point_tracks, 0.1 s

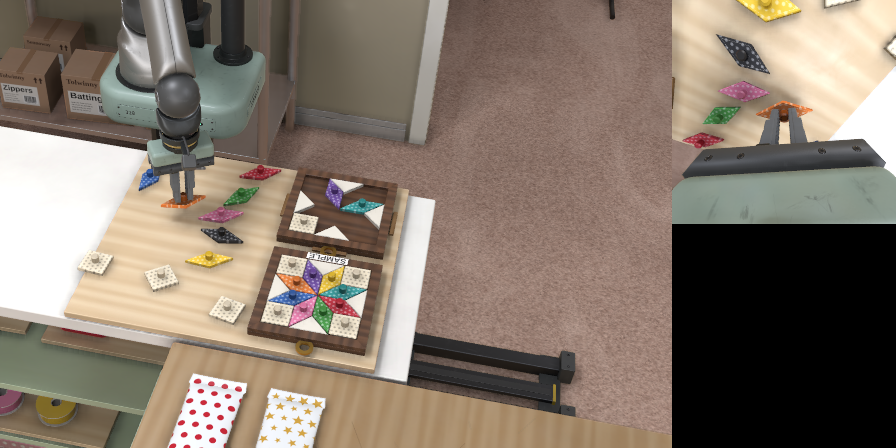R -285 -57 1786, -7 73 68, -92 21 -32, 13. Camera 1265, 7 -73 -68
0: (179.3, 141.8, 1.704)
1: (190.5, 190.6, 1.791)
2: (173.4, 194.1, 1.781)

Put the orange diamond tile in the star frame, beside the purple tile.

0: (199.1, 132.5, 1.698)
1: (206.3, 183.1, 1.782)
2: (195.6, 184.2, 1.778)
